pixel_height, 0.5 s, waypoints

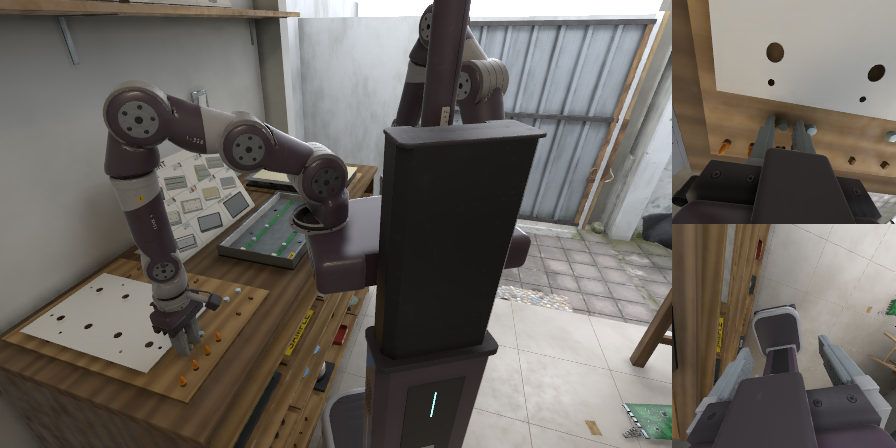R 193 485 996, 0 100 0, 98 0 19, 94. L -335 613 545, 1 100 0, 32 -1 95, 26. Base. Camera 637, -1 50 87, 100 1 0

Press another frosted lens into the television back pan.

R398199153500500500500 L187343023500500500474 B500500500
